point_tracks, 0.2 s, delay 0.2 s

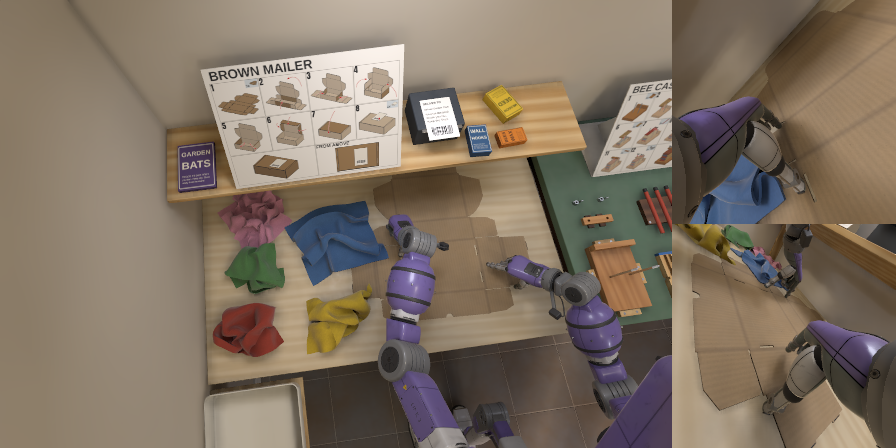R 503 154 1204, -12 23 97, -78 -62 6, 60, tips 17 -3 125, 16 100 126, 6 43 75, -10 40 66. L 190 42 1246, -12 44 89, 13 90 -43, 63, tips 15 6 125, 14 -100 125, 6 -43 75, -10 -40 66. Base. Camera 1216, -1 -32 -95
0: (526.2, 269.7, 1.088)
1: (513.9, 282.8, 1.202)
2: (492.4, 266.0, 1.206)
3: (0.017, -0.003, 0.125)
4: (0.016, 0.100, 0.126)
5: (0.006, 0.043, 0.075)
6: (-0.010, 0.040, 0.066)
10: (407.3, 219.2, 1.139)
11: (399.2, 248.9, 1.228)
12: (394.0, 224.6, 1.263)
13: (0.015, 0.006, 0.125)
14: (0.014, -0.100, 0.125)
15: (0.006, -0.043, 0.075)
16: (-0.010, -0.040, 0.066)
base: (0.000, 0.000, 0.000)

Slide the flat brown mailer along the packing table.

0: (534.1, 270.9, 1.089)
1: (521.3, 284.1, 1.202)
2: (499.1, 266.6, 1.207)
3: (0.012, -0.006, 0.124)
4: (0.015, 0.100, 0.125)
10: (413.7, 221.2, 1.138)
11: (405.1, 250.9, 1.227)
12: (399.8, 226.7, 1.262)
13: (0.015, 0.007, 0.124)
14: (0.015, -0.099, 0.126)
